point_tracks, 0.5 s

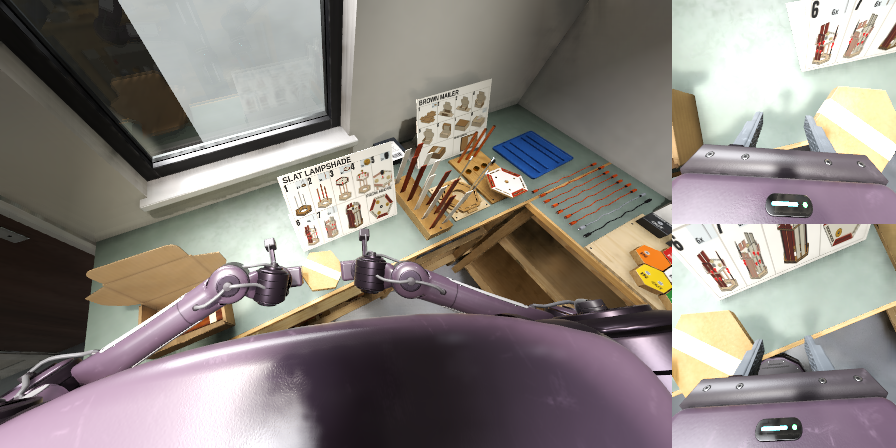R 63 126 682, -5 10 99, 99 -11 6, 58. L -147 148 666, -6 11 99, 99 -11 7, 59. Base. Head -8 58. Camera 788, 0 -53 -85
0: (362.6, 268.4, 0.563)
1: (343.0, 265.8, 0.679)
2: (368.4, 262.8, 0.684)
10: (277.8, 278.2, 0.547)
11: (298.8, 271.0, 0.669)
12: (272.0, 274.2, 0.663)
base: (0.000, 0.000, 0.000)
head: (-0.140, 1.013)

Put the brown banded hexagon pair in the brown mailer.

0: (362.0, 268.6, 0.561)
1: (341.8, 266.0, 0.677)
2: (367.6, 262.8, 0.683)
10: (278.0, 278.2, 0.546)
11: (301.3, 270.6, 0.668)
12: (270.7, 274.3, 0.662)
base: (-0.006, 0.030, 0.033)
